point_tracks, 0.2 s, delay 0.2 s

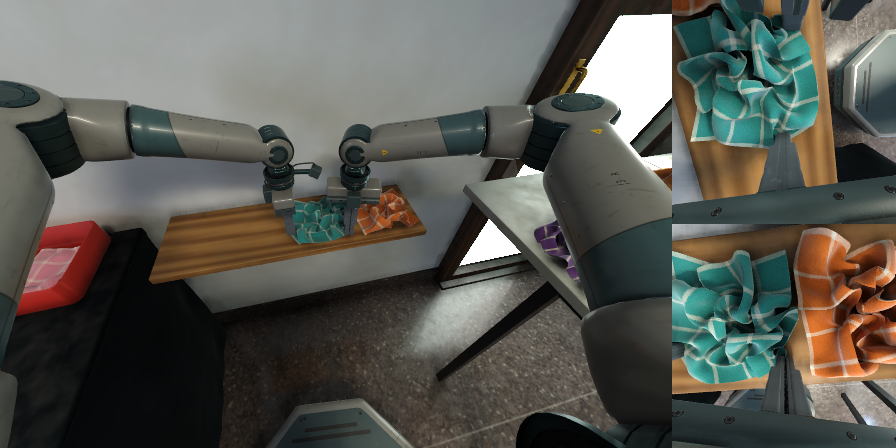R 37 16 692, -3 69 72, 100 3 1, 2. L -129 17 691, 0 69 72, 22 71 -67, 0. Base. Head -6 46. Camera 523, 0 -70 -72
0: (351.4, 196.3, 0.606)
1: (344.3, 228.6, 0.692)
2: (351.8, 228.8, 0.692)
10: (283.1, 196.8, 0.605)
11: (290.1, 231.6, 0.685)
12: (289.4, 226.6, 0.698)
base: (0.000, 0.000, 0.000)
head: (-0.099, 0.799)

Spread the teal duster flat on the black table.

0: (351.2, 197.4, 0.609)
1: (344.5, 229.6, 0.695)
2: (351.5, 229.8, 0.695)
10: (272.0, 199.1, 0.603)
11: (280.0, 233.8, 0.683)
12: (279.6, 228.7, 0.696)
